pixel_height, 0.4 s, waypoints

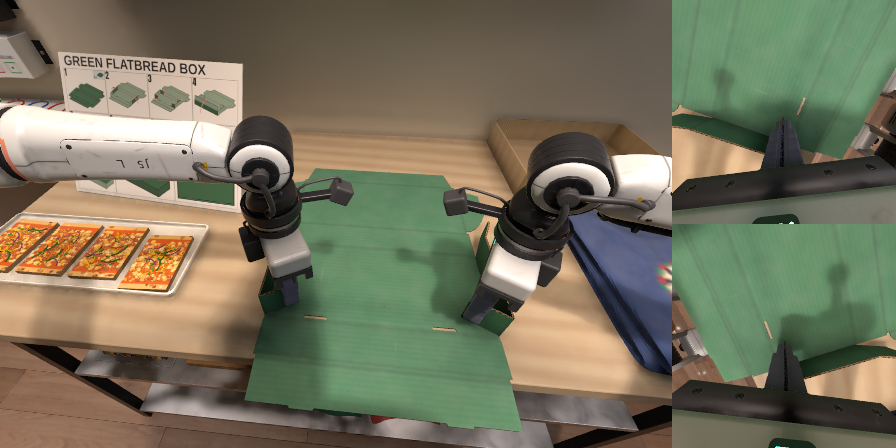R 215 423 231, 0 100 0, 54 0 84, 2. L -74 422 261, 0 100 0, 40 0 -92, 2. Base. Head 5 45. Camera 457, 0 71 71, 100 0 0

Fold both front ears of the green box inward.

R486300033499582500498 L278282033501422500498 B500500500
